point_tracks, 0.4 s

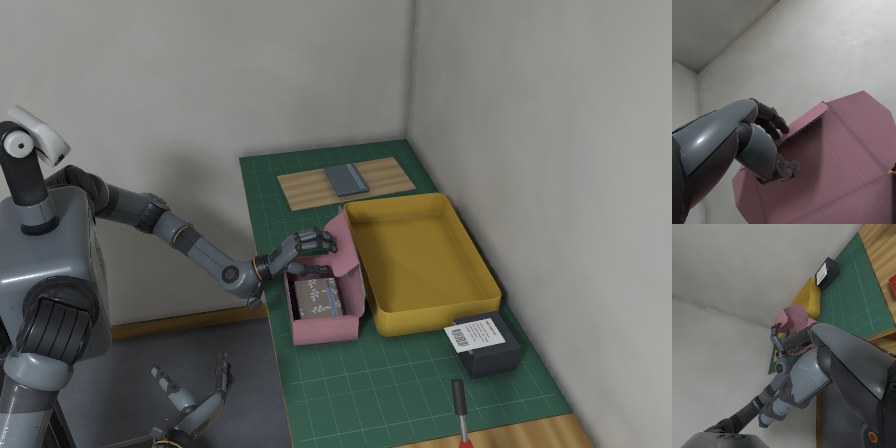R -251 244 1147, -40 -66 63, 86 -3 52, 96, tips 17 -13 122, 29 106 123, 6 107 125, -18 107 121. L -20 80 1550, 95 13 27, -26 80 53, 46, tips 17 -18 123, 27 -80 124, 6 -81 123, -15 -77 121. Base. Camera 1912, 0 -80 -59
0: (208.8, 424.4, 1.071)
1: (155.5, 369.8, 1.117)
2: (220.8, 360.4, 1.177)
3: (0.017, -0.013, 0.122)
4: (0.029, 0.106, 0.123)
5: (0.006, 0.107, 0.125)
6: (-0.018, 0.107, 0.121)
10: (275.8, 251.1, 1.517)
11: (322.6, 268.4, 1.568)
12: (330.0, 246.2, 1.533)
13: (0.017, -0.018, 0.123)
14: (0.027, -0.080, 0.124)
15: (0.006, -0.081, 0.123)
16: (-0.015, -0.077, 0.121)
base: (0.000, 0.000, 0.000)

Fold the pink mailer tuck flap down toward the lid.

0: (209.2, 424.3, 1.072)
1: (155.9, 369.8, 1.118)
2: (221.2, 360.4, 1.177)
4: (0.029, 0.106, 0.124)
10: (276.3, 250.6, 1.518)
11: (323.3, 267.1, 1.567)
12: (330.1, 247.0, 1.535)
13: (0.017, -0.017, 0.123)
14: (0.026, -0.075, 0.124)
15: (0.006, -0.074, 0.124)
16: (-0.015, -0.076, 0.121)
